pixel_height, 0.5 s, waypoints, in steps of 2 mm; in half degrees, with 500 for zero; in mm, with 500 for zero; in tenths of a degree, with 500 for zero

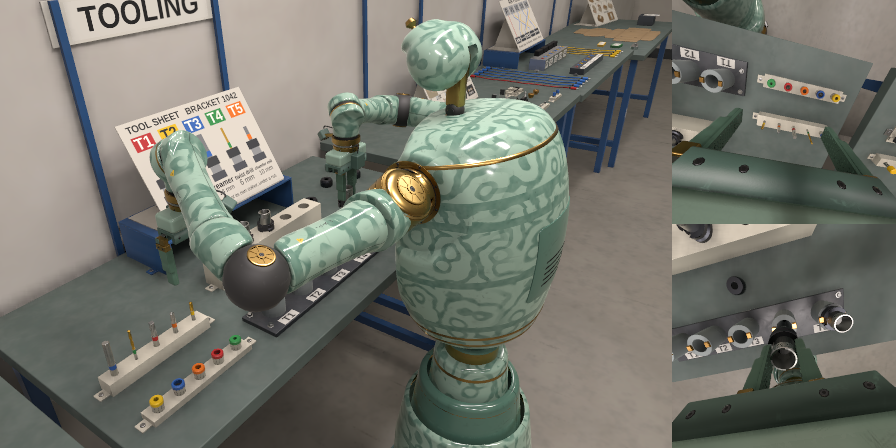R 5 592 1242, -2 100 1, 59 0 81, 31. L -275 538 849, 0 100 0, -59 0 -80, 110. Base. Camera 1602, -2 48 88, 100 4 0

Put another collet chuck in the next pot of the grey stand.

R346205485500500499490 L198261532
